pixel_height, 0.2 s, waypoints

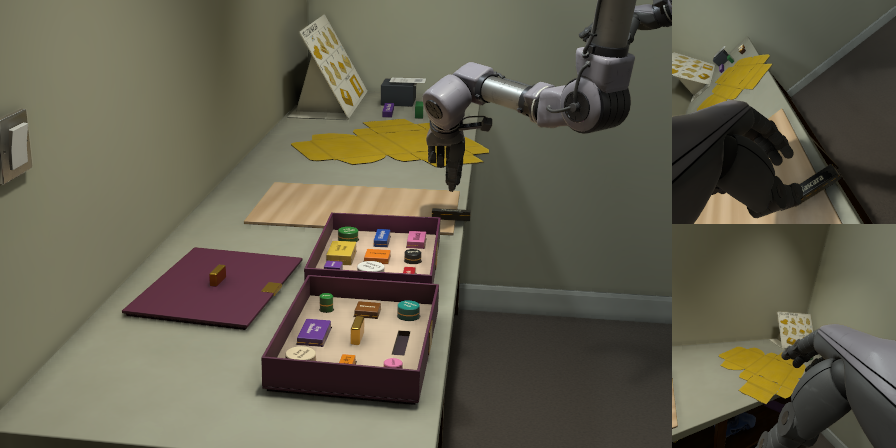R 595 342 2151, -56 82 6, -43 -36 83, 96, tips 15 -12 123, 26 105 124, 5 106 125, -16 106 122, -40 102 103. L 244 585 1923, 0 100 0, -17 0 -99, 30, tips 15 -25 124, 22 -69 126, 5 -70 125, -11 -40 66, -27 -38 59. Base. Camera 676, 0 33 94, 100 0 0

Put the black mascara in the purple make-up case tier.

L452188075t500500500i500499499r500500500l500500500 B500500500
